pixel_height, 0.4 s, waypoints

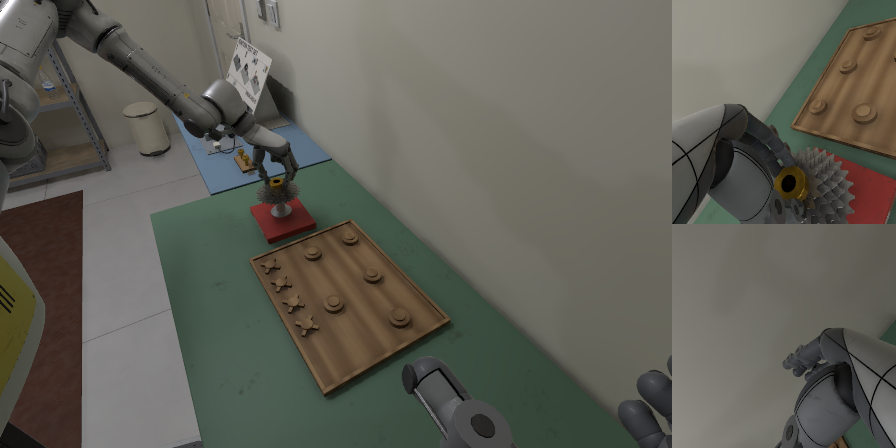R 92 146 69, -11 3 99, 95 31 10, 104, tips 9 -10 133, 25 112 135, 7 113 135, -11 113 131. L -170 517 801, 0 100 0, -100 0 7, 31, tips 14 -25 134, 26 -73 135, 7 -72 135, -11 -45 62. Base. Camera 654, -2 64 77, 100 3 0

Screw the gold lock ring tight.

R578388507500500500500 L275179137501527501485t502473491i498515496m500512496r499498498 B500500500
